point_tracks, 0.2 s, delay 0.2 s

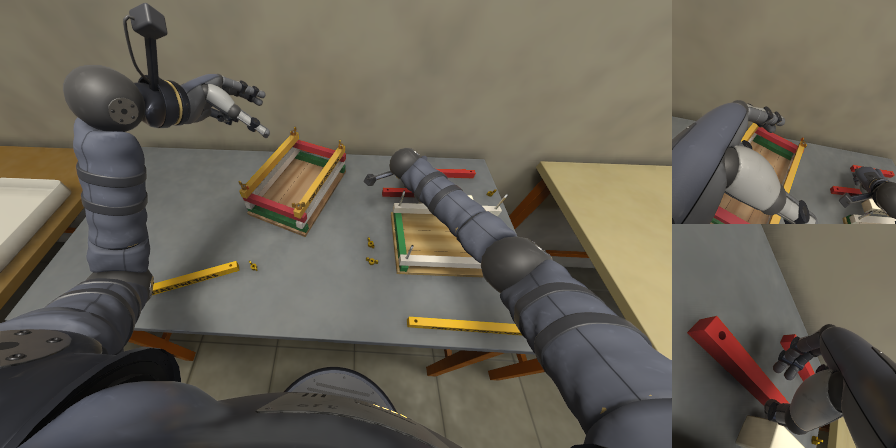R 251 -120 805, 50 52 69, 4 -81 58, 30, tips 15 24 124, 24 69 126, 6 69 125, -10 40 66, -22 39 60. L -141 -206 475, 78 18 59, 25 79 -56, 96, tips 15 12 123, 23 -106 124, 6 -106 125, -10 -40 67, -22 -39 60. Base. Camera 624, 0 -59 -81
0: (402.9, 158.2, 0.722)
1: (416.1, 190.7, 0.790)
2: (413.8, 179.2, 0.820)
3: (0.015, 0.024, 0.124)
4: (0.024, 0.069, 0.126)
5: (0.006, 0.069, 0.125)
6: (-0.010, 0.040, 0.066)
7: (-0.022, 0.039, 0.060)
10: (185.9, 78.8, 0.404)
11: (261.9, 130.1, 0.443)
12: (256.7, 96.0, 0.508)
13: (0.015, 0.012, 0.123)
14: (0.023, -0.106, 0.124)
15: (0.006, -0.106, 0.125)
16: (-0.010, -0.040, 0.067)
17: (-0.022, -0.039, 0.060)
base: (0.000, 0.000, 0.000)

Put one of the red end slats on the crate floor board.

0: (401.2, 165.4, 0.742)
1: (414.2, 196.5, 0.811)
2: (412.0, 185.1, 0.840)
4: (0.023, 0.069, 0.126)
7: (-0.021, 0.039, 0.060)
10: (185.9, 78.8, 0.404)
11: (261.9, 130.1, 0.443)
12: (256.7, 95.9, 0.508)
15: (0.005, -0.106, 0.125)
16: (-0.010, -0.041, 0.066)
17: (-0.021, -0.040, 0.061)
